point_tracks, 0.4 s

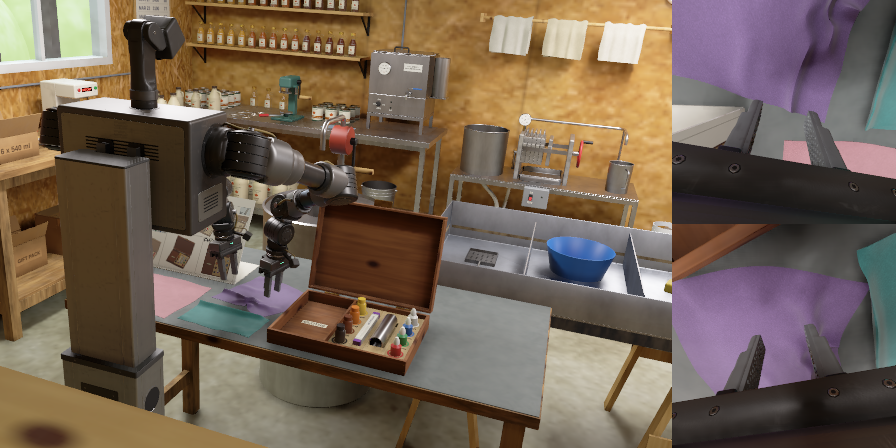R -204 213 2032, -14 92 36, -51 25 -82, 44. L -355 165 2102, 7 96 25, -51 26 -82, 46. Base. Camera 924, 6 -94 -32
0: (275.2, 255.6, 1.988)
1: (277.2, 286.1, 2.058)
2: (265.4, 292.7, 2.005)
10: (223.9, 238.0, 2.072)
11: (221.6, 275.8, 2.075)
12: (234.5, 269.4, 2.129)
base: (0.000, 0.000, 0.000)

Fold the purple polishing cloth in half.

0: (283.8, 256.7, 1.986)
1: (286.2, 287.0, 2.057)
2: (273.3, 293.4, 2.007)
10: (237.6, 240.8, 2.090)
11: (234.2, 278.1, 2.094)
12: (247.9, 272.2, 2.146)
